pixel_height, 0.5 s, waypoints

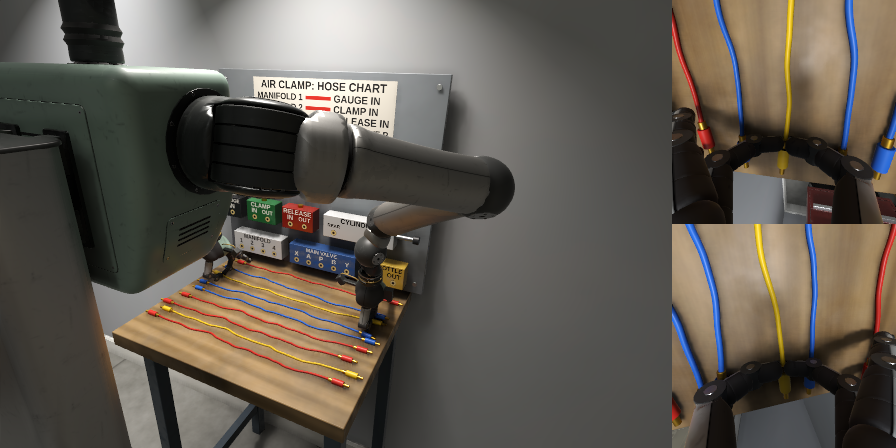R 110 603 816, 8 98 17, 41 -19 89, 1, tips 0 -11 127, 23 97 134, 0 7 129, -23 97 134. L -343 602 1033, 9 98 16, -51 19 -84, 1, tips 0 11 128, 23 -97 134, 0 -8 130, -23 -97 134. Base. Camera 604, 1 37 93, 100 -3 0

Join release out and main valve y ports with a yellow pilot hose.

R369313032501496500499t500508496i500497502m500485492r500497502 L219271023500500500499t500497499i500509506m500506497r500509506 B500500500
